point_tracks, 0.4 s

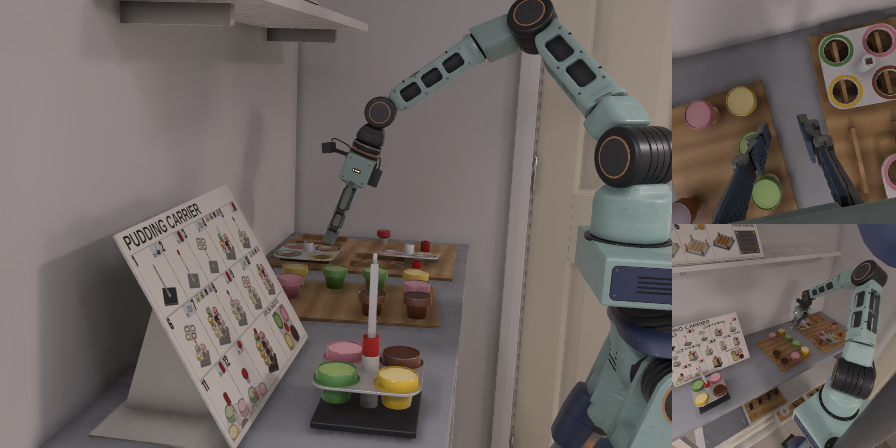R -7 17 1703, -36 90 23, 12 -20 97, 42. Base. Camera 474, 3 -98 -20
0: (352.1, 180.7, 1.676)
1: (330.1, 233.9, 1.673)
2: (333.7, 228.0, 1.733)
base: (0.000, 0.000, 0.000)

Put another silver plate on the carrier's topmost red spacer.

0: (337.7, 177.3, 1.766)
1: (315.5, 227.2, 1.768)
2: (321.7, 221.9, 1.828)
